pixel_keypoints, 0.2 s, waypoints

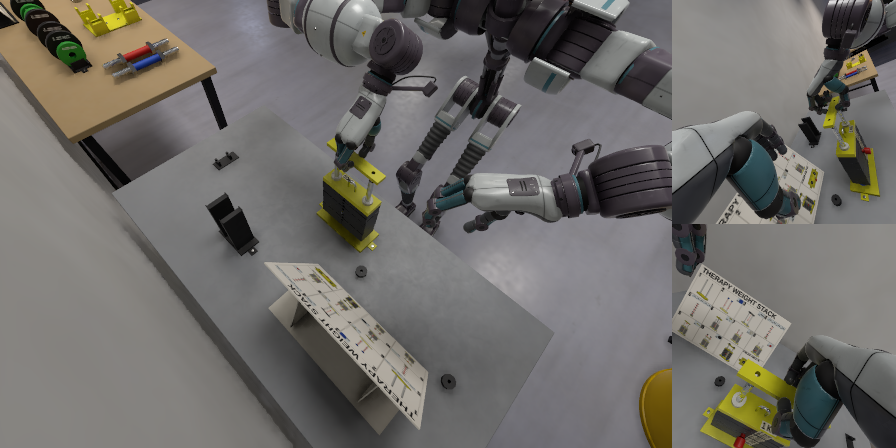R 46 -151 747, -2 51 86, -71 60 -37, 12, tips 24 35 133, 26 80 135, 9 56 79. L 223 -8 587, -33 43 84, 94 26 23, 66, tips 22 -15 153, 30 -101 154, 5 -102 155. Base. Camera 881, 3 -50 -87

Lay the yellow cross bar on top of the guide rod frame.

R522351509521405505515411511t501516493i503484492m500500500 L664442500t500501500i500500500m500501500 B500500500
